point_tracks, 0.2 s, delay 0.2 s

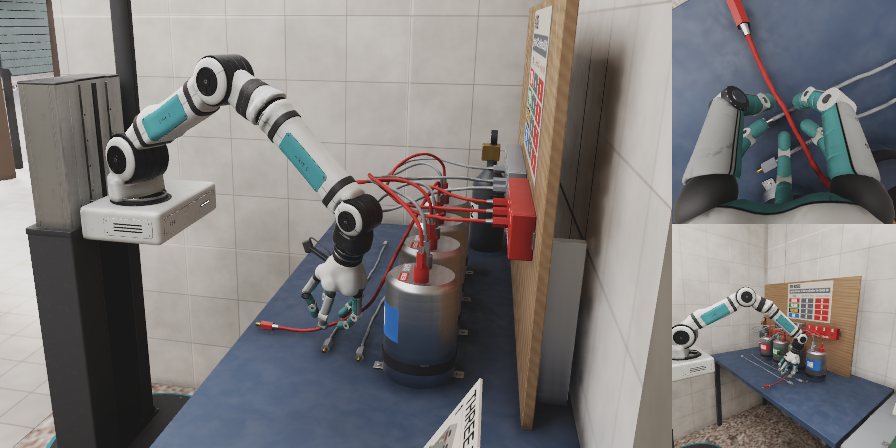R -11 189 1347, -22 82 54, 97 23 5, 44, tips 0 -30 147, 29 -9 147, 18 24 147, -17 24 147, -29 -9 147. Base. Camera 635, 0 -96 -29
0: (342.5, 268.9, 1.283)
1: (314.6, 310.3, 1.346)
2: (344.7, 317.2, 1.349)
3: (0.000, -0.030, 0.147)
4: (0.029, -0.009, 0.147)
5: (0.018, 0.024, 0.147)
6: (-0.017, 0.024, 0.147)
7: (-0.029, -0.009, 0.147)
base: (0.000, 0.000, 0.000)

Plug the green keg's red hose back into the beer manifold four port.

0: (342.5, 276.7, 1.294)
1: (320.8, 319.0, 1.357)
2: (339.2, 323.1, 1.359)
3: (0.000, -0.017, 0.147)
4: (0.016, -0.005, 0.147)
5: (0.009, 0.013, 0.147)
6: (-0.011, 0.015, 0.147)
7: (-0.016, -0.005, 0.147)
